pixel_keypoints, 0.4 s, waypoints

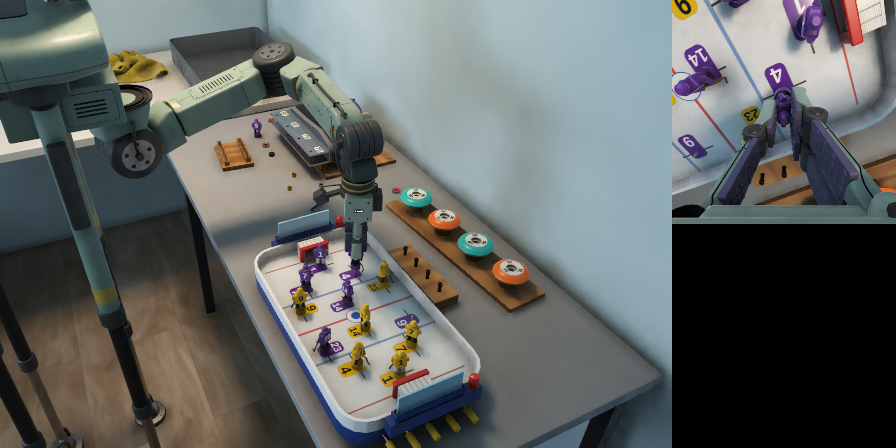R 41 48 1195, 0 81 59, -2 -59 81, 12. Base. Camera 1608, 0 -81 -59

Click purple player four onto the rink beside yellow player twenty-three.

R520462502519539506520530498
